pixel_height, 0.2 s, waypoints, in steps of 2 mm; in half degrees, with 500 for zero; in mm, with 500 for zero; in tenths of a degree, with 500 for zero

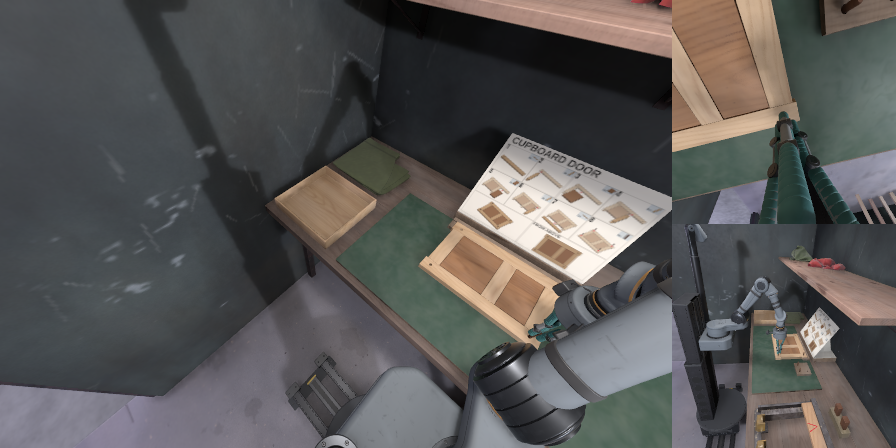R 533 699 166, 0 100 0, 96 0 -28, 8. Base. Camera 1589, 0 80 60, 100 0 0

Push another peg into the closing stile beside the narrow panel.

R536333442500500500492
